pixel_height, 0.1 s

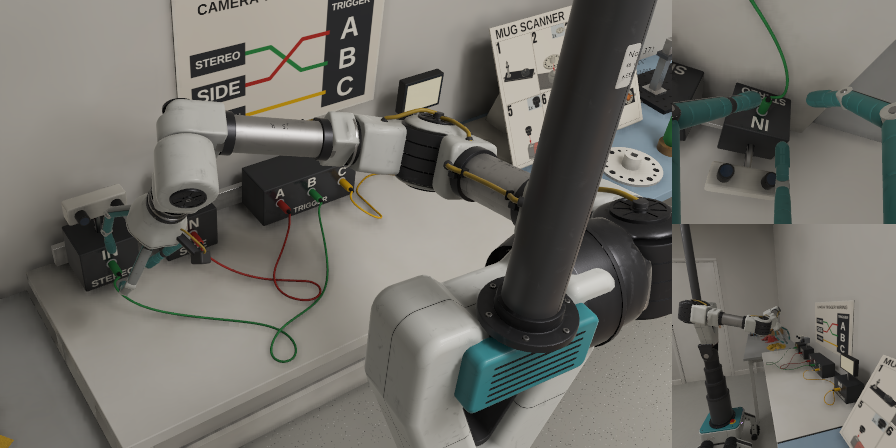R -261 879 922, -39 87 31, -84 -20 -50, 54, tips 0 -31 199, 27 15 199, -33 17 200. Camera 995, 4 64 77, 100 -7 0

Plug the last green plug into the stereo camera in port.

R135261153488500485497t500500500i499500500m506498500
